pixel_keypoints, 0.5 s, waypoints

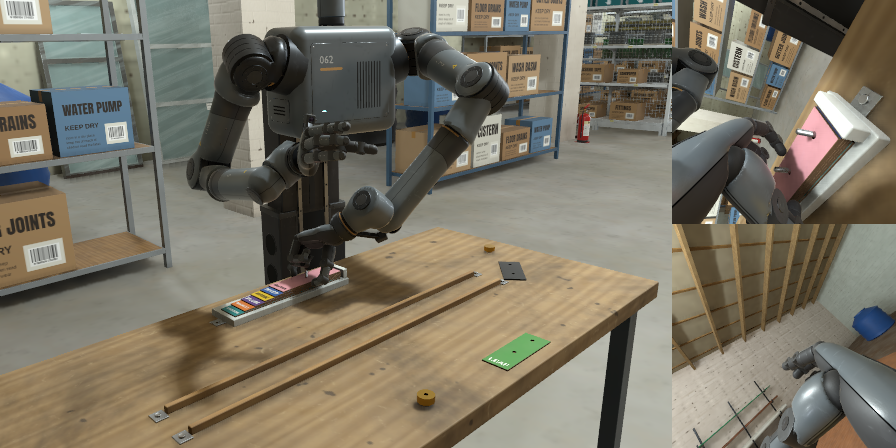R 35 -136 1021, 90 5 -44, -44 -10 -89, 96, tips 17 -13 122, 29 106 123, 6 107 125, -18 107 121. L -74 119 1326, -40 91 -8, 75 27 -61, 37, tips 17 -10 113, 27 -82 114, 6 -45 69, -13 -42 61. Base. Camera 525, -2 -96 -28

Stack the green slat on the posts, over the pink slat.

R458378500 L487496497476578495455564498t500500500i500500500m500501506r500501505 B500500500
